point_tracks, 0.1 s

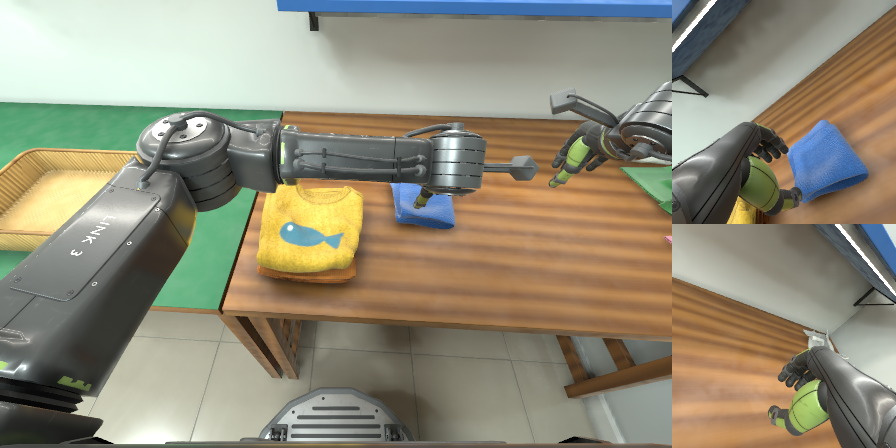R 414 -97 534, 0 51 86, 54 -72 43, 35, tips 15 22 124, 21 72 126, 4 72 126, -12 72 122, -28 75 109. L 156 -69 554, 1 47 88, -4 88 -47, 50, tips 15 -14 124, 21 -79 126, 4 -80 125, -12 -81 122, -28 -82 109. Base. Head 0 52. Camera 485, 0 -62 -78
0: (611.1, 117.3, 0.431)
1: (554.8, 180.5, 0.522)
2: (560.8, 161.4, 0.546)
3: (0.015, 0.022, 0.124)
4: (0.021, 0.072, 0.126)
5: (0.004, 0.072, 0.126)
6: (-0.012, 0.072, 0.122)
7: (-0.028, 0.075, 0.109)
10: (434.3, 142.6, 0.448)
11: (417.5, 202.9, 0.537)
12: (414.2, 172.9, 0.571)
13: (0.015, -0.014, 0.124)
14: (0.021, -0.079, 0.126)
15: (0.004, -0.080, 0.125)
16: (-0.012, -0.081, 0.122)
17: (-0.028, -0.082, 0.109)
base: (0.000, 0.000, 0.000)
head: (-0.001, 0.899)

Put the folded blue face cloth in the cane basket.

0: (610.9, 117.6, 0.432)
1: (554.7, 180.7, 0.523)
2: (560.6, 161.6, 0.547)
3: (0.015, 0.021, 0.125)
10: (442.0, 146.2, 0.451)
11: (424.1, 206.5, 0.539)
12: (420.3, 174.8, 0.574)
13: (0.015, -0.012, 0.124)
14: (0.021, -0.081, 0.126)
15: (0.004, -0.082, 0.125)
16: (-0.012, -0.082, 0.122)
17: (-0.028, -0.084, 0.109)
head: (0.001, 0.899)
